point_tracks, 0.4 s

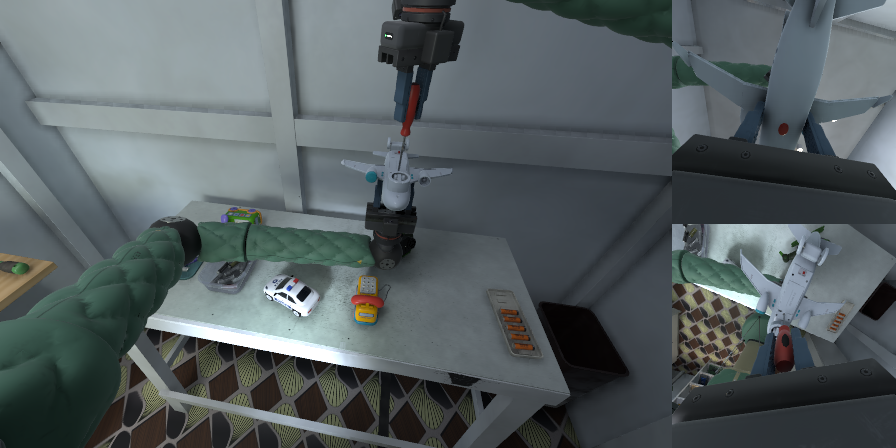R 120 -186 450, -1 76 66, 89 -29 34, 22. L 123 -88 560, -1 -77 -64, -99 -10 13, 51. Base. Head 9 39. Camera 684, 0 -77 -64
0: (423.3, 20.9, 0.372)
1: (397.1, 112.8, 0.443)
2: (417.2, 109.1, 0.457)
10: (387.9, 224.9, 0.637)
11: (377.4, 179.1, 0.565)
12: (412.5, 181.8, 0.556)
base: (0.000, 0.000, 0.000)
head: (0.164, 0.681)

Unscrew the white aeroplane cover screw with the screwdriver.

0: (424.3, 19.3, 0.370)
1: (403.1, 110.8, 0.445)
2: (412.5, 108.9, 0.453)
10: (388.1, 224.2, 0.634)
11: (380.1, 178.2, 0.562)
12: (410.4, 180.6, 0.554)
